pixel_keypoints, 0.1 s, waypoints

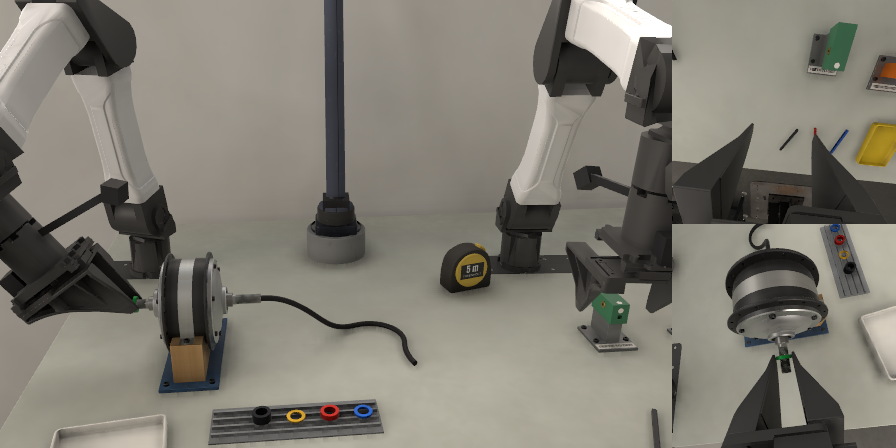R -248 91 765, 58 74 35, 11 35 -93, 21. L 306 84 694, -3 93 36, 100 2 1, 75. Camera 438, 0 -93 -36

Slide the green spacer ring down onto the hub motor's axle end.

R222503501298601497292621503 L798458500
